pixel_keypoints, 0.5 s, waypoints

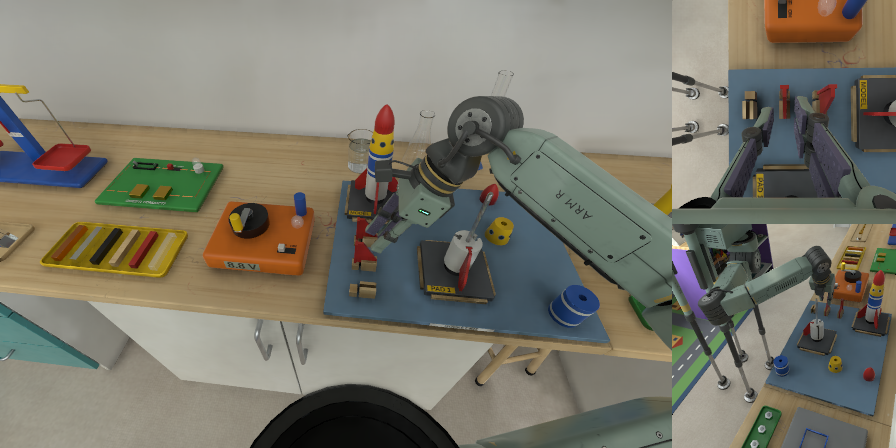R 79 22 554, -42 58 70, 12 -73 68, 24. Base. Camera 538, 0 -67 -74

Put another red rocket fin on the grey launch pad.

R577484574539556564540528561 B500500500
